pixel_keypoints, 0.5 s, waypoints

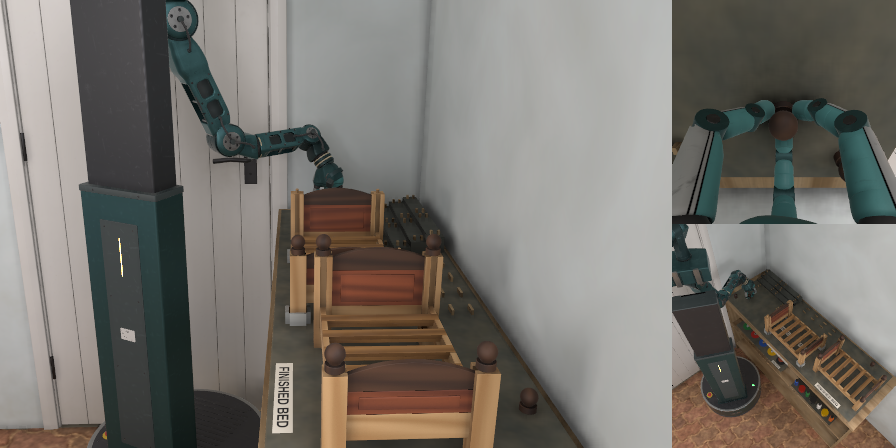R -26 -30 1924, -2 95 30, -90 -15 42, 22, tips 0 -19 153, 16 9 153, -18 10 153. Base. Camera 580, 2 -95 -30

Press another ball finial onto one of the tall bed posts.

R491428500494484502488483498t500518491i479488487m520488488 B500500500
